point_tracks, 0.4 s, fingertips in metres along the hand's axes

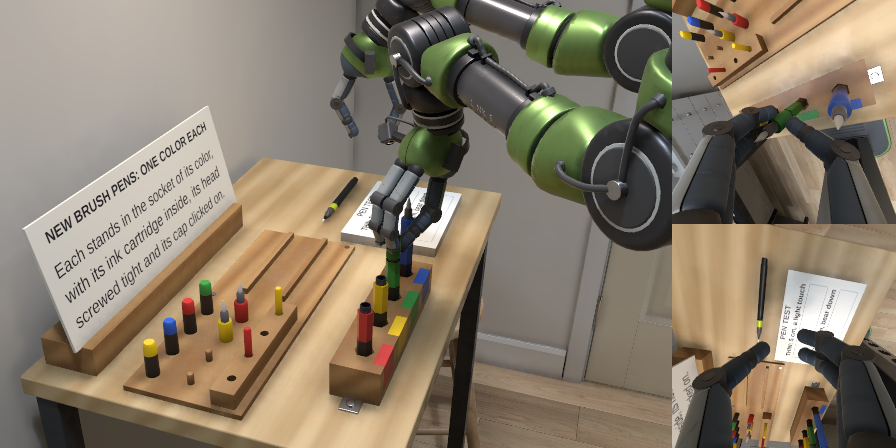R 52 -152 1231, -1 88 47, 100 5 -7, 30, tips 0 -24 145, 12 23 147, -12 23 146. L 77 17 955, -34 92 18, 69 12 71, 11, tips 0 11 145, 12 -16 147, -12 -18 147. Base. Camera 585, 1 -88 -47
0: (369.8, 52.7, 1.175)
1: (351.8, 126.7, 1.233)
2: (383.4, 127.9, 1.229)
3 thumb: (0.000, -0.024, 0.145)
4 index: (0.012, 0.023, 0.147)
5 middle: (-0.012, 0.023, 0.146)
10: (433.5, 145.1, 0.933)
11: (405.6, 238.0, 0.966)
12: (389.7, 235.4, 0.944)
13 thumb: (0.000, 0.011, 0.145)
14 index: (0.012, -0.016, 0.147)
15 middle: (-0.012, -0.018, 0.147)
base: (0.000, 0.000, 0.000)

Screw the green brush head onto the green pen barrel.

0: (369.6, 52.8, 1.175)
1: (351.5, 126.8, 1.233)
2: (383.2, 128.0, 1.230)
10: (449.4, 154.7, 0.919)
11: (405.0, 240.6, 0.958)
12: (392.1, 235.5, 0.949)
13 thumb: (0.000, 0.002, 0.140)
14 index: (0.012, -0.007, 0.143)
15 middle: (-0.012, -0.008, 0.143)
